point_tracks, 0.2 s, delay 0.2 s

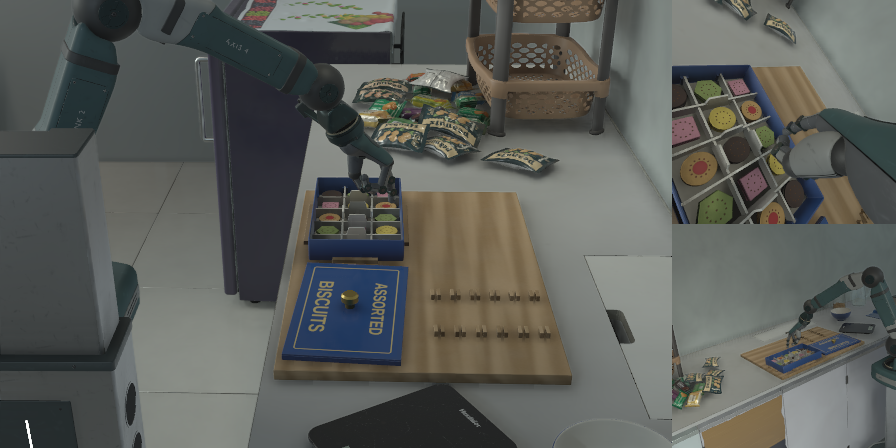R 47 -39 1654, -13 91 38, 92 -3 39, 0, tips 33 71 104, 28 110 122, 5 38 71. Base. Camera 783, -1 -90 -44
0: (372.4, 135.0, 1.608)
1: (356.9, 200.5, 1.650)
2: (367.3, 200.3, 1.658)
3: (0.033, 0.071, 0.104)
4: (0.028, 0.110, 0.122)
5: (0.005, 0.038, 0.071)
base: (0.000, 0.000, 0.000)

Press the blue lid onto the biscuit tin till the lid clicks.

0: (372.4, 135.1, 1.608)
1: (332.1, 201.1, 1.631)
2: (391.3, 199.8, 1.676)
3: (0.016, -0.010, 0.124)
4: (0.024, 0.106, 0.125)
5: (0.006, 0.098, 0.125)
